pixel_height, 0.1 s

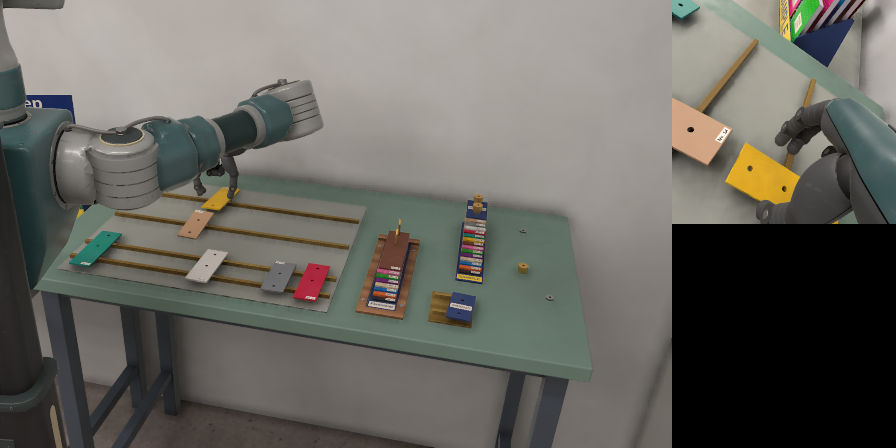R -246 725 1468, -4 99 -10, -98 -2 21, 54, tips 15 12 124, 24 81 125, 7 81 125, -10 41 66, -21 39 59. Base. Camera 768, 2 48 88, 100 -4 0

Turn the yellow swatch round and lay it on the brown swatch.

R216196029500500500501t500500500i500500500r500500500l499500499 B500500500
